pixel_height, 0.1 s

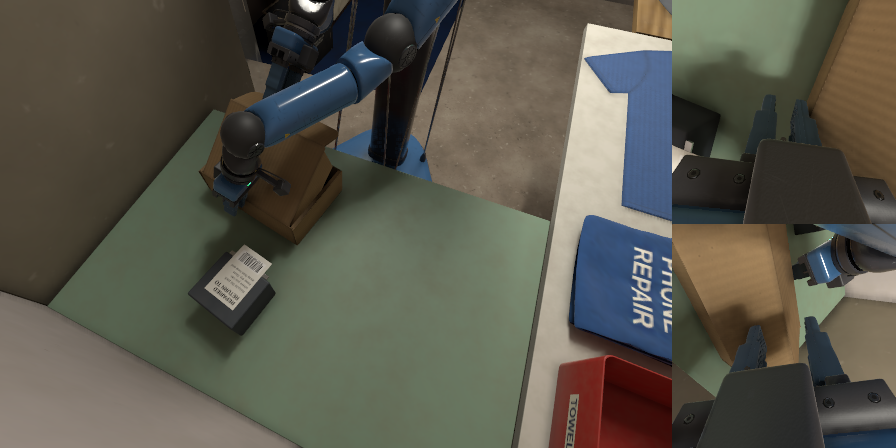R -132 484 550, -41 69 -60, -38 -73 -57, 41. L -239 624 382, -34 94 -3, 42 18 89, 18. Base. Camera 702, -2 88 47, 100 2 0

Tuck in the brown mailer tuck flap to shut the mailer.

R276103209500500500500 L234204078500500500501 B500500500
